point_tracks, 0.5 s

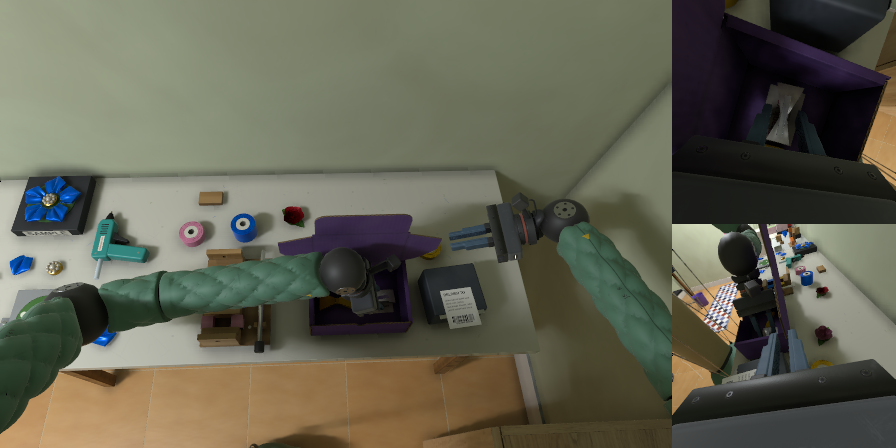R 251 36 927, -93 20 30, -4 -88 47, 13. L 92 169 1013, 38 39 84, 13 87 -47, 34. Base. Camera 1786, 2 -47 -88
0: (515.3, 229.0, 0.891)
1: (456.2, 247.3, 0.919)
2: (453.6, 233.0, 0.935)
10: (357.4, 282.6, 0.912)
11: (377.3, 308.4, 1.000)
12: (373.2, 286.0, 1.025)
base: (0.000, 0.000, 0.000)

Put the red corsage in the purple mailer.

0: (515.3, 228.9, 0.891)
1: (456.1, 247.2, 0.919)
2: (453.5, 232.9, 0.935)
10: (356.8, 282.2, 0.909)
11: (377.9, 312.8, 0.992)
12: (372.0, 281.1, 1.028)
